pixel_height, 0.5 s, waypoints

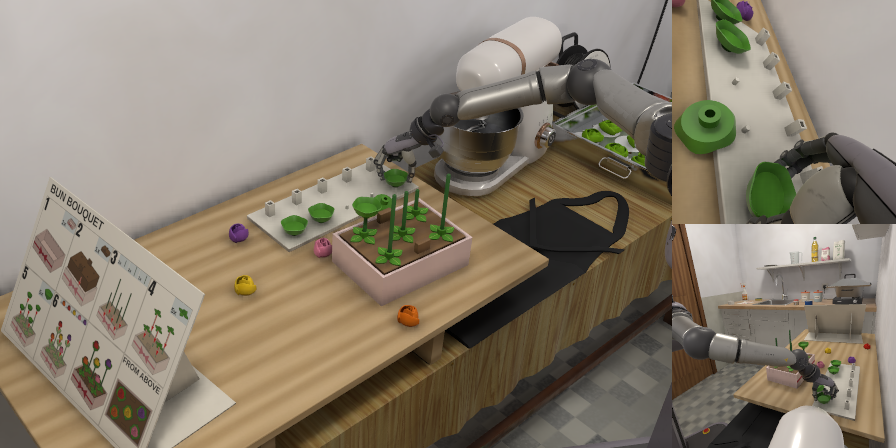R 155 1011 1554, 0 100 0, -96 0 27, 45, tips 12 7 105, 20 65 106, 5 66 105, -8 34 51. Base. Camera 1167, 1 59 80, 100 -2 0

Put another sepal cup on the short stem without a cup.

R395168181500497500486t500509500i499496499m500495499r500501497 B500500500
